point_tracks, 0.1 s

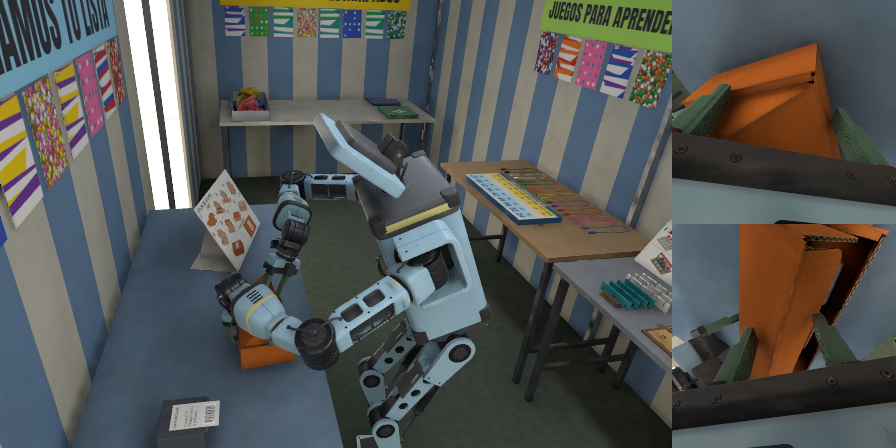R -205 215 1504, -38 91 14, 61 13 78, 60. L -248 341 1407, 16 80 57, -95 -3 31, 110. Base. Camera 1041, 4 -89 -46
0: (284.1, 256.5, 1.487)
1: (261.0, 290.5, 1.473)
2: (279.2, 291.1, 1.536)
10: (240.1, 310.0, 1.338)
11: (231.9, 336.1, 1.427)
12: (271.3, 340.6, 1.387)
base: (0.000, 0.000, 0.000)

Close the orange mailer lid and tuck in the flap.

0: (283.9, 260.7, 1.496)
1: (261.4, 294.9, 1.480)
2: (279.1, 295.0, 1.543)
10: (241.5, 312.3, 1.342)
11: (232.2, 337.7, 1.431)
12: (271.8, 342.9, 1.393)
